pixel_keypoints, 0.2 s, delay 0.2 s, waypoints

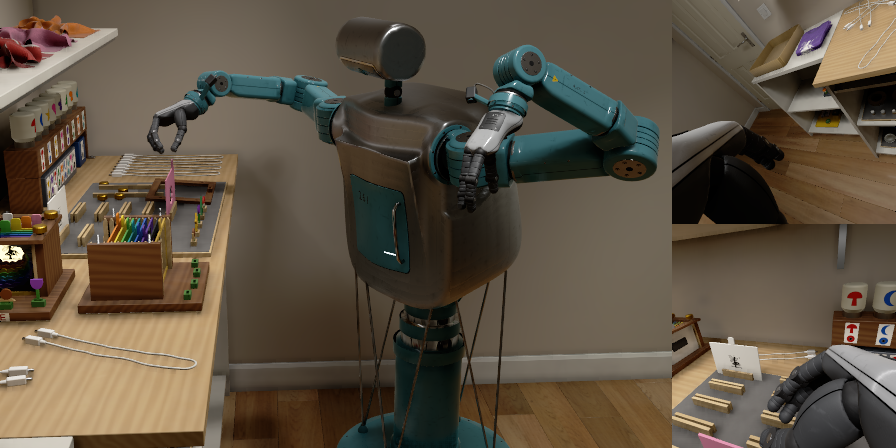R -404 -185 2162, 3 88 -47, -100 1 -5, 15, tips 15 32 124, 24 62 125, 7 62 125. L 237 -49 1486, 0 95 30, 52 -25 81, 96, tips 15 12 123, 21 -106 124, 4 -106 125. Base. Camera 638, 1 -96 -30

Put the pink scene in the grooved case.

R337321510341382511329382511t500500500i500500500m500499500 L646347500655443500628467500 B500500500
